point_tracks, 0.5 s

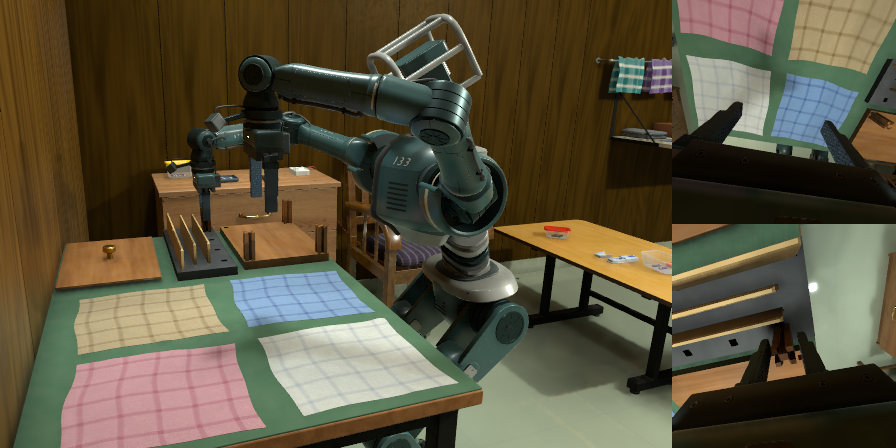R -368 -28 1555, -2 96 27, -36 -26 90, 37. L -128 -46 970, -2 96 26, -34 -25 91, 110. Base. Camera 458, 2 -96 -26
0: (202.2, 171.1, 1.522)
1: (205.8, 215.7, 1.529)
2: (202.8, 210.8, 1.581)
10: (261.2, 127.5, 0.939)
11: (254.7, 189.2, 1.029)
12: (270.8, 204.9, 0.911)
base: (0.000, 0.000, 0.000)

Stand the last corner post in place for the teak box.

0: (202.3, 173.6, 1.524)
1: (206.0, 218.2, 1.531)
2: (202.9, 213.2, 1.583)
10: (261.2, 127.6, 0.939)
11: (254.7, 189.3, 1.029)
12: (270.9, 205.0, 0.911)
